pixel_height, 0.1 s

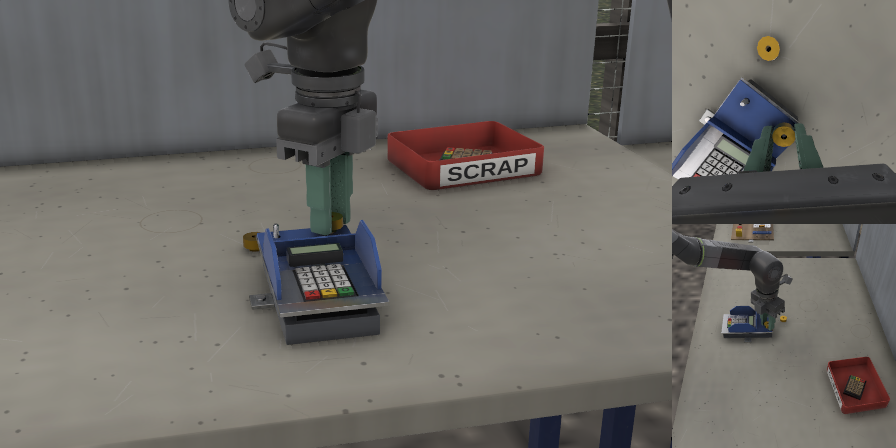R -10 335 841, 0 100 0, 55 0 84, 24. Base. Camera 390, -1 38 93, 100 1 0

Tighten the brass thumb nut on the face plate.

R330216054500501500476
